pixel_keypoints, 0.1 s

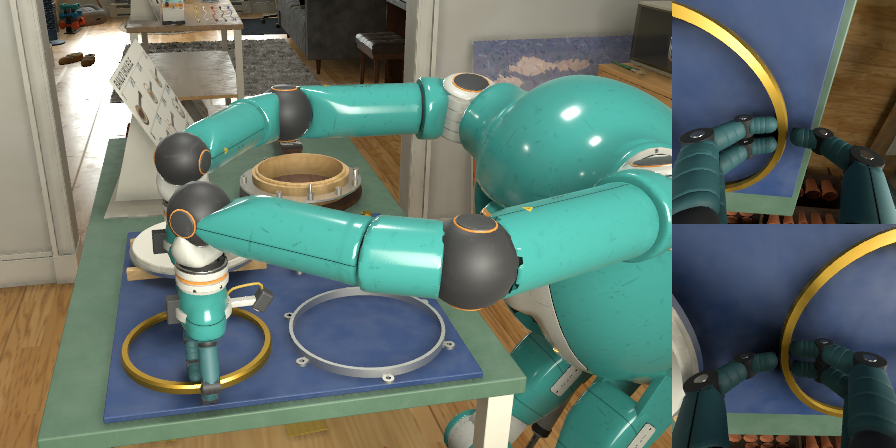R -212 128 1079, -3 92 40, 29 39 -88, 12, tips 0 -15 128, 12 14 129, -12 14 129. L -159 203 912, -4 92 40, 28 39 -88, 12, tips 0 15 128, 12 -14 129, -12 -14 129. Base. Camera 568, 0 -91 -41

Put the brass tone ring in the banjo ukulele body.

R351518500353623498356636502t500503501i500497501m500497501 L367617500372754503369735497t500497501i500503502m500503502 B500500500
